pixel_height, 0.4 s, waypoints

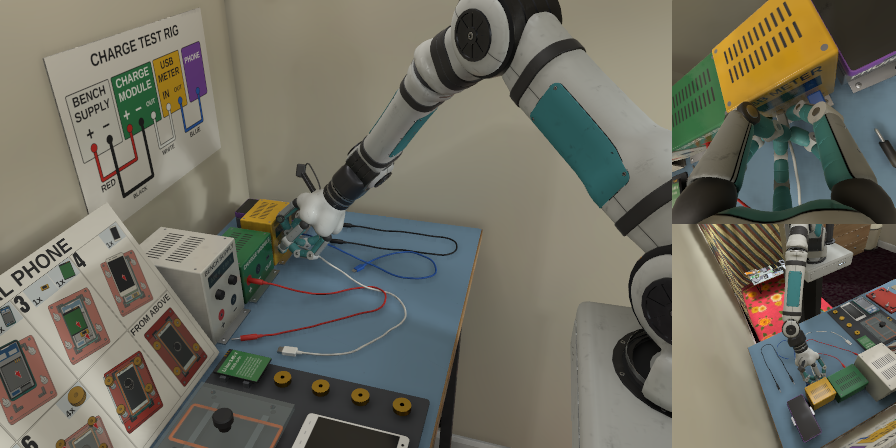R -119 604 980, -65 74 15, 73 67 -15, 1, tips 0 0 128, 18 -6 147, 8 10 132, -10 6 132, -18 -6 146. Base. Camera 647, -2 50 87, 100 4 0

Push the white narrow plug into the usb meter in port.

R285242046500504503499t500501498i501500500m497496497r504498498l500500500 B500500500
